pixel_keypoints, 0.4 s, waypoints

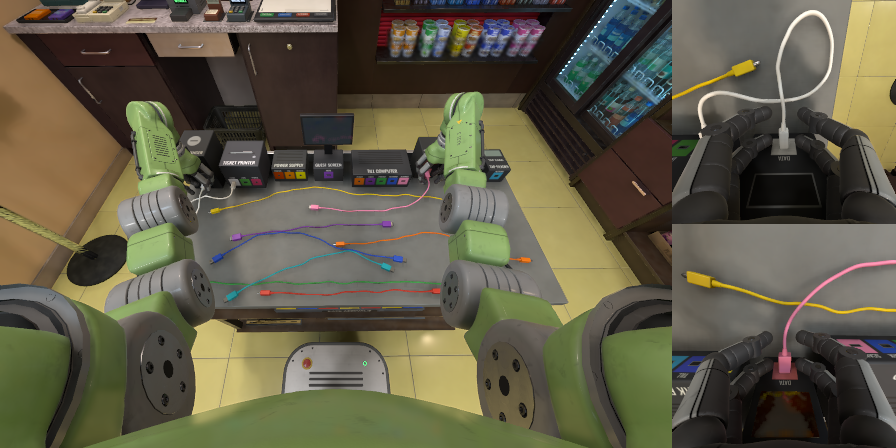R 321 -161 827, 0 50 87, -100 4 -2, 25, tips 18 -20 146, 18 21 146, -18 21 147, -18 -21 147. L -450 -121 802, 0 53 85, -100 -3 1, 27, tips 18 22 147, 18 -21 147, -18 -22 147, -18 22 147. Base. Head 0 58. Camera 667, 0 -53 -85

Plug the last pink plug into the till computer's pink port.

R601391453593431460583433457t500500500i500499501m500500500r500500500 L342406455357448459369446463t500499500i500501500m500501500r500499500 B500500500 E499500
